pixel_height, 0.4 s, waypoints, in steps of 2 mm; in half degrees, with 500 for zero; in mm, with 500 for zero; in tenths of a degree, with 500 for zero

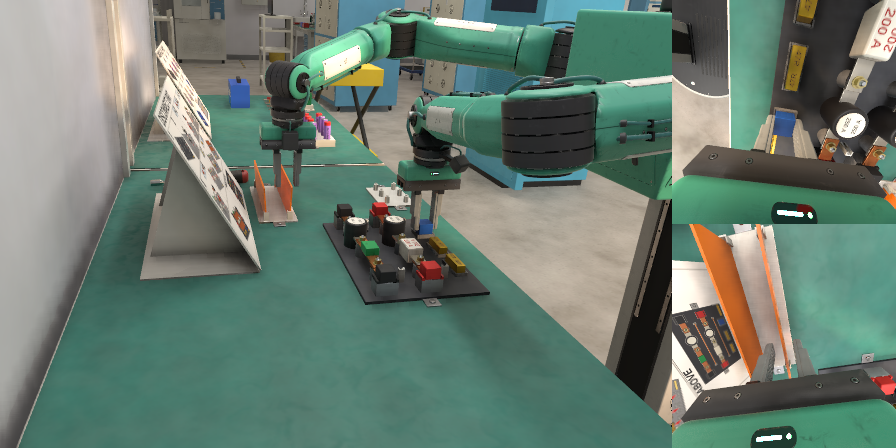R -89 362 1129, 0 100 0, 97 0 22, 28. L 189 397 1005, 0 100 0, -97 0 -22, 27. Base. Camera 1229, 2 38 93, 100 -4 0

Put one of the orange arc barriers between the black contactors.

R287179434501500500500 L423220418499501501474 B499500500
